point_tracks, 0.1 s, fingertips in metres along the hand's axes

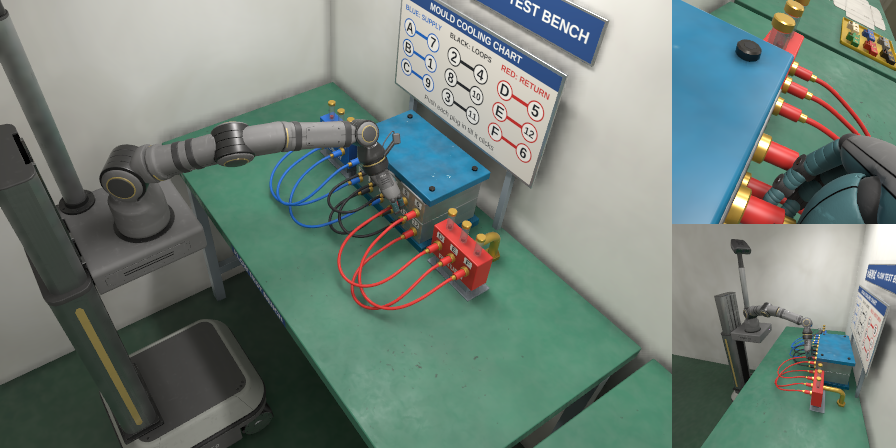R 153 -54 1523, 22 45 86, 35 79 -50, 10, tips 11 31 103, 20 54 106, 5 54 105. Base. Camera 1190, 0 -69 -72
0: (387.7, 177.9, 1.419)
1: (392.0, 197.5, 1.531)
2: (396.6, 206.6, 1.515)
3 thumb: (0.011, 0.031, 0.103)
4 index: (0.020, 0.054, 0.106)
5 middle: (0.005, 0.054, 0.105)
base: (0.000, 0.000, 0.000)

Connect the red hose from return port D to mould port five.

0: (387.3, 178.4, 1.417)
1: (392.2, 199.3, 1.527)
2: (395.3, 205.3, 1.517)
3 thumb: (0.010, 0.034, 0.102)
4 index: (0.019, 0.053, 0.105)
5 middle: (0.004, 0.053, 0.105)
